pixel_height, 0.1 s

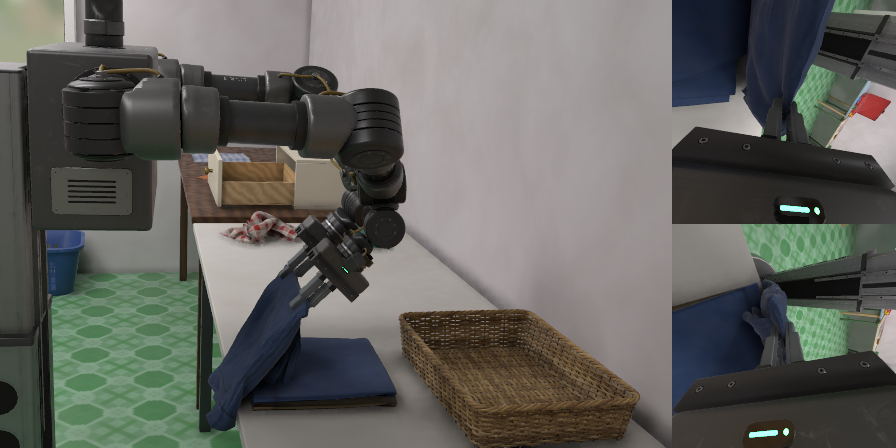R -37 486 1310, -69 71 -13, -70 -70 -13, 6. L -68 486 1481, -69 71 -13, -70 -70 -13, 8. Base. Camera 666, 1 24 97, 100 -6 0

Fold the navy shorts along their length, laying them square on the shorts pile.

R303305180501500497498 L290275180500500497498
